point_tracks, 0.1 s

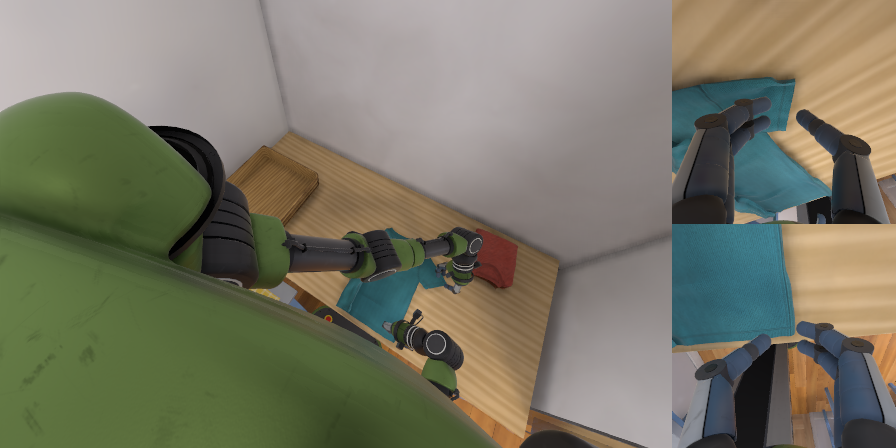R 208 383 784, 0 46 89, 83 49 -25, 28, tips 0 -23 145, 12 22 146, -12 22 146. L 414 214 868, 0 45 89, 26 86 -43, 28, tips 0 22 146, 12 -22 147, -12 -22 147. Base. Camera 935, 0 -45 -89
0: (404.9, 333.0, 0.677)
1: (389.2, 329.7, 0.790)
2: (401.7, 338.3, 0.778)
3: (0.000, -0.023, 0.145)
4: (0.012, 0.022, 0.146)
5: (-0.012, 0.022, 0.146)
10: (458.7, 270.8, 0.761)
11: (446.4, 285.2, 0.858)
12: (440.6, 273.1, 0.878)
13: (0.000, 0.022, 0.146)
14: (0.012, -0.022, 0.147)
15: (-0.012, -0.022, 0.147)
base: (0.000, 0.000, 0.000)

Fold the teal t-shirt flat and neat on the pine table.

0: (405.0, 333.7, 0.677)
1: (390.9, 331.4, 0.788)
2: (400.2, 337.7, 0.779)
3: (0.000, -0.018, 0.143)
4: (0.012, 0.018, 0.145)
5: (-0.012, 0.017, 0.145)
10: (457.2, 270.4, 0.762)
11: (445.0, 284.9, 0.859)
12: (439.5, 273.1, 0.880)
13: (0.000, 0.022, 0.145)
14: (0.012, -0.022, 0.146)
